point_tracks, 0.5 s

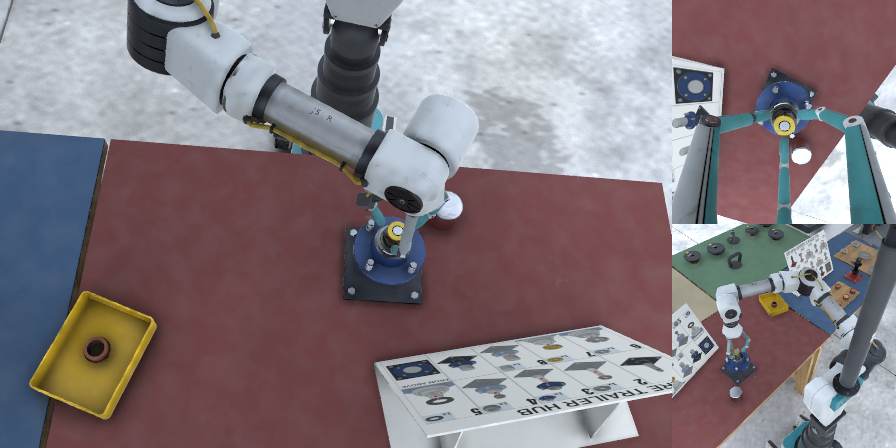R 97 12 1056, -9 41 91, 11 -90 41, 47, tips 0 -29 199, 26 15 199, -26 16 199. Base. Camera 1116, 9 -41 -91
0: (410.6, 197.2, 0.947)
1: (394.5, 249.7, 1.042)
2: (397.5, 211.7, 1.069)
3: (0.000, -0.029, 0.199)
4: (0.026, 0.015, 0.199)
5: (-0.026, 0.016, 0.199)
base: (0.000, 0.000, 0.000)

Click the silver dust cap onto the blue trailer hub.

0: (426.8, 178.3, 0.928)
1: (408.1, 243.1, 1.016)
2: (412.2, 186.2, 1.058)
3: (0.000, -0.046, 0.199)
4: (0.040, 0.023, 0.199)
5: (-0.040, 0.023, 0.199)
